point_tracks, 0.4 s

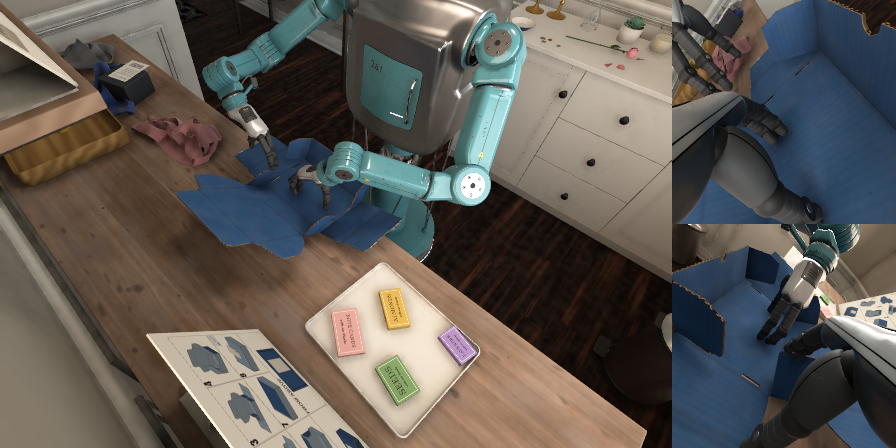R -203 -195 1019, 4 68 73, 63 55 -55, 96, tips 15 -12 123, 21 106 124, 4 109 125. L -67 -74 1006, -8 64 76, 80 50 -33, 81, tips 14 3 124, 22 -94 125, 4 -93 125. Base. Camera 1575, 3 -60 -80
0: (252.6, 114.0, 0.931)
1: (251.0, 143.8, 1.051)
2: (272.9, 162.4, 0.987)
3: (0.015, -0.012, 0.123)
4: (0.021, 0.106, 0.124)
5: (0.004, 0.109, 0.125)
10: (312.1, 162.5, 0.914)
11: (325.4, 205.0, 0.989)
12: (296.4, 187.5, 1.023)
13: (0.014, 0.003, 0.124)
14: (0.022, -0.094, 0.125)
15: (0.004, -0.093, 0.125)
base: (0.000, 0.000, 0.000)

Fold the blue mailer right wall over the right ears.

0: (251.2, 91.7, 0.931)
1: (250.0, 123.9, 1.051)
2: (271.8, 141.2, 0.988)
3: (0.015, -0.013, 0.123)
4: (0.021, 0.107, 0.124)
5: (0.004, 0.107, 0.125)
10: (312.4, 165.7, 0.921)
11: (325.1, 207.2, 0.996)
12: (297.5, 190.7, 1.028)
13: (0.015, -0.001, 0.125)
14: (0.021, -0.093, 0.125)
15: (0.004, -0.094, 0.125)
